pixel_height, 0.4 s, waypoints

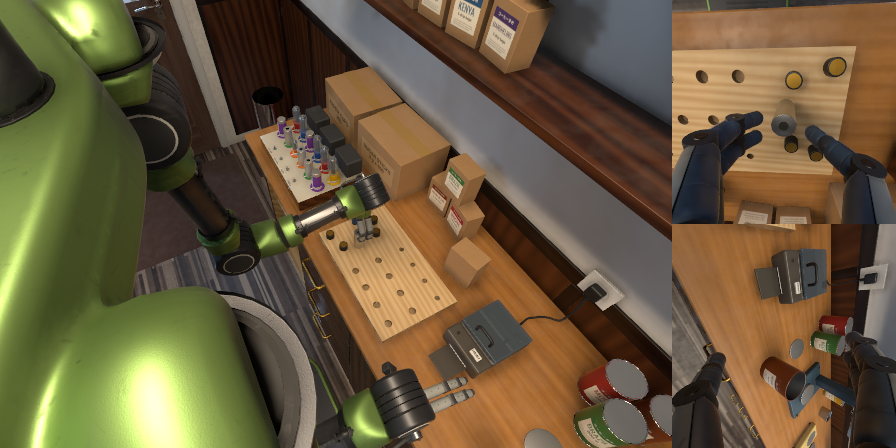R 177 789 135, 64 73 24, 69 -68 26, 126, tips 0 -75 146, 12 74 147, -12 74 147. L 52 888 630, 3 100 -5, -36 6 93, 46, tips 0 32 145, 12 -31 147, -12 -31 146. Base. Camera 996, -2 81 59, 100 2 0

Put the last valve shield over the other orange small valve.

Ri500500500m500500500 L357232085499500501486t500492500i500508500m500507500 B500500500
